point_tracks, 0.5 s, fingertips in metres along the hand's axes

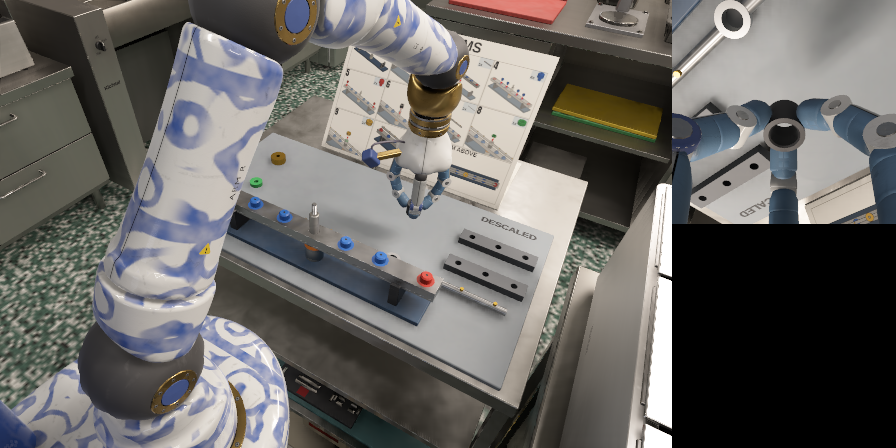R 133 -33 767, -1 73 69, 18 -67 72, 19, tips 0 -17 146, 16 8 146, -15 9 146. Base. Camera 598, 3 -73 -68
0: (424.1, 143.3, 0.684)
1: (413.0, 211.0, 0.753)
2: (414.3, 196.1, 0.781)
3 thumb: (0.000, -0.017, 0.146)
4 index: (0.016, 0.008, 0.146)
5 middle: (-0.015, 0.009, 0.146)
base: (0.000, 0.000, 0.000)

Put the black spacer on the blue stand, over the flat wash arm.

0: (359.4, 117.3, 0.620)
1: (352.0, 190.5, 0.694)
2: (358.0, 181.6, 0.710)
3 thumb: (0.000, -0.008, 0.142)
4 index: (0.004, 0.002, 0.140)
5 middle: (-0.004, 0.002, 0.140)
